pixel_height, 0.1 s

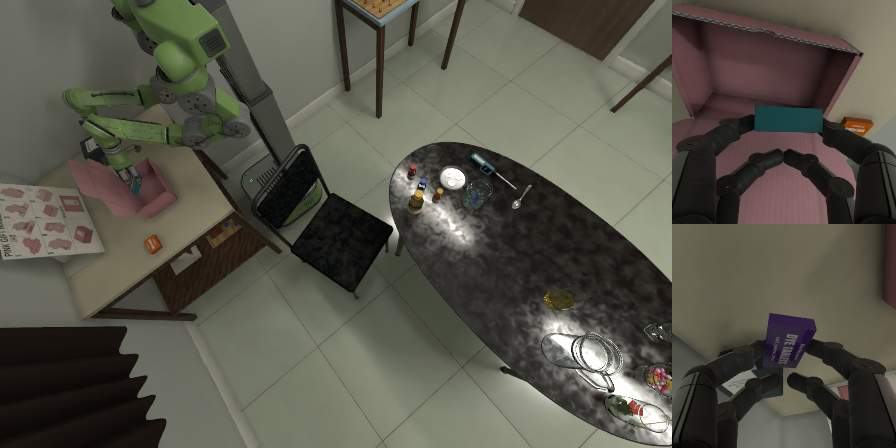R -1203 965 815, -36 93 -9, 26 0 -97, 36, tips 18 -24 146, 18 27 147, -18 10 143, -18 -11 142. L -992 927 582, -27 92 -30, 73 0 -68, 51, tips 19 34 146, 18 -33 147, -18 -7 142, -18 6 142. Base. Camera 1092, -12 93 34, 99 13 0

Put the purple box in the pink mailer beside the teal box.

R110140128500502499485t500509498i500488497m500504502r500496502 L126175165500500501486t500487497i501519495m500504498r500497498 B500500500
